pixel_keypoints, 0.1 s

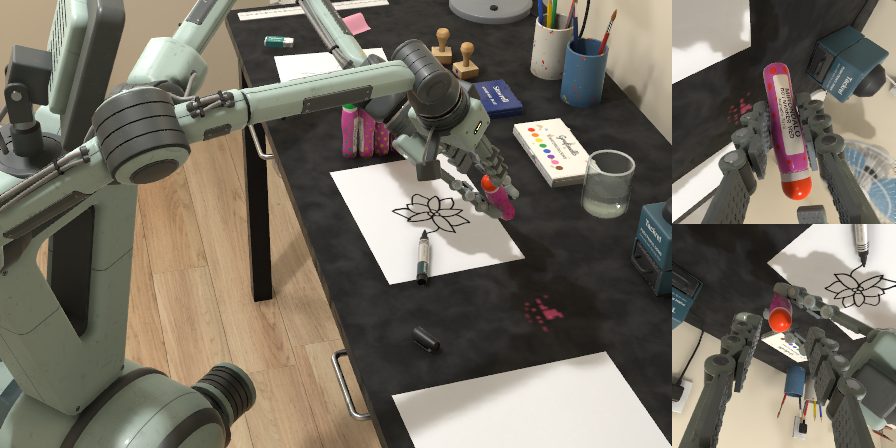R 192 -77 1501, 38 41 83, -78 -34 53, 42. L 227 -37 1580, 75 66 8, 65 -75 7, 24. Camera 1017, 0 -80 -60

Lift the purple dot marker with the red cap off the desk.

R619354501662427503626405501 L596375500664451499654466500
